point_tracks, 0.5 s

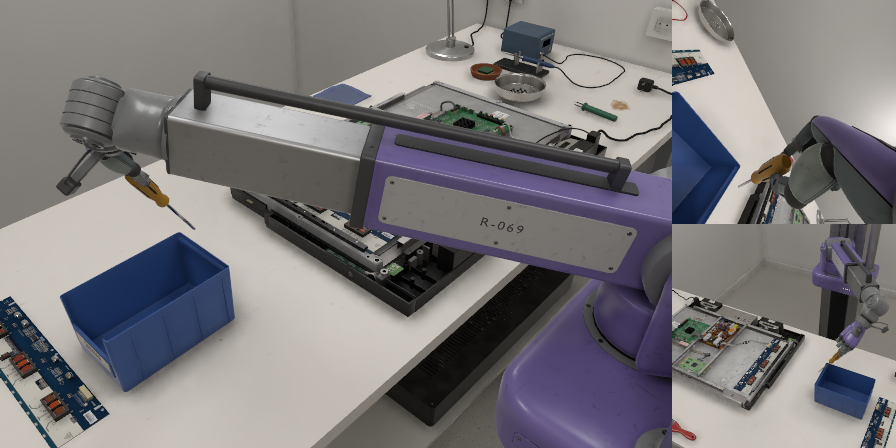R -304 -74 927, 32 47 83, -72 -45 53, 2, tips 15 31 121, 16 64 122, 7 32 70, -8 29 65, -17 31 57. Camera 1596, -2 -80 -59
0: (84.0, 127.2, 0.828)
1: (139.8, 177.1, 0.921)
2: (132.1, 171.3, 0.933)
3: (0.015, 0.031, 0.121)
4: (0.016, 0.064, 0.122)
5: (0.007, 0.032, 0.070)
6: (-0.008, 0.029, 0.065)
7: (-0.017, 0.031, 0.057)

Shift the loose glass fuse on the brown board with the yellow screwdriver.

0: (149.2, 85.5, 0.873)
1: (186.5, 147.1, 0.959)
2: (182.8, 140.2, 0.971)
3: (0.019, 0.063, 0.105)
4: (0.021, 0.030, 0.108)
6: (-0.008, 0.029, 0.063)
7: (-0.016, 0.031, 0.058)
